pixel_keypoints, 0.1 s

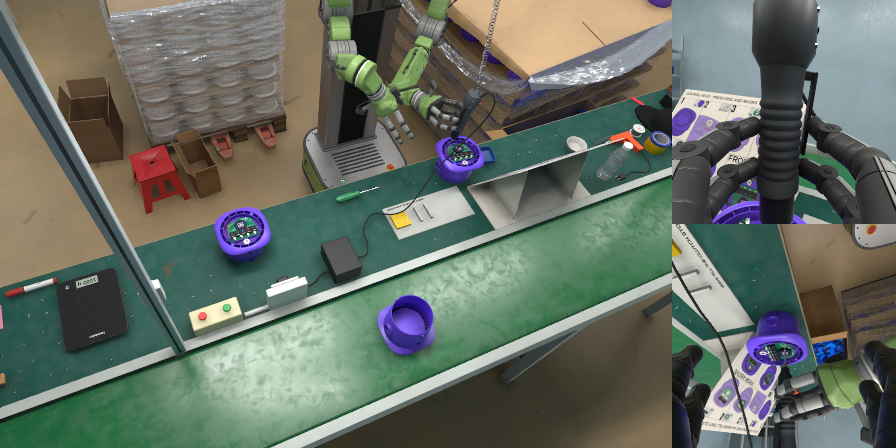R 205 -331 1592, 54 39 75, -14 -84 53, 126, tips 18 -74 147, 18 74 147, -18 74 147, -18 -74 147. L 404 -341 1636, 70 52 -48, -71 51 -48, 36, tips 19 26 152, 18 -26 149, -18 -26 145, -18 18 146. Base. Camera 1400, 8 -54 -84

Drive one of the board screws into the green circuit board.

R545313500t500500500i500500500m500500500r500500500 L592322500617348502625340498t500480495i500517496m500548472r500453466 B500500500
